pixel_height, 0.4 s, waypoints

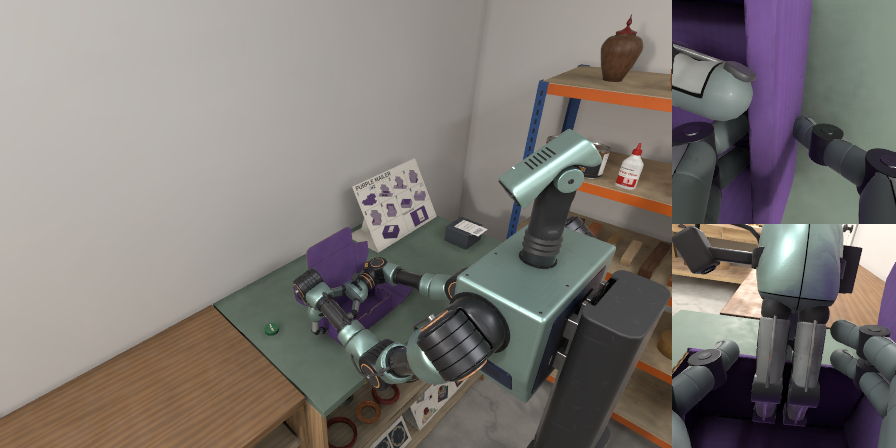R -51 912 979, -71 16 -68, -70 -18 69, 65, tips 0 -41 145, 12 40 147, -12 41 147. L -61 975 975, 20 96 21, -70 29 -66, 4, tips 0 13 142, 12 -7 144, -12 -8 144. Base. Camera 1008, -2 51 86, 100 4 0

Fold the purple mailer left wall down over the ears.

R331316073503501499501t500499501i500500500m500501500 L329329021500500499497t500488495i500514493m500514493 B500500500
